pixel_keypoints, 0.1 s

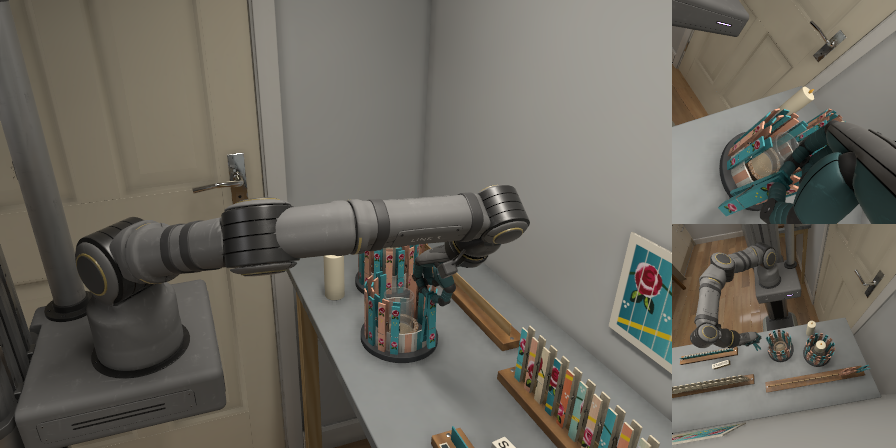R 154 123 860, 2 90 42, -52 -35 78, 2, tips 15 28 90, 15 47 91, 5 38 53. Base. Camera 634, -2 -90 -43

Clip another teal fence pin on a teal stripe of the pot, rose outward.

R586493549585592549579585544t501514493i503488492m500500500 B500500500
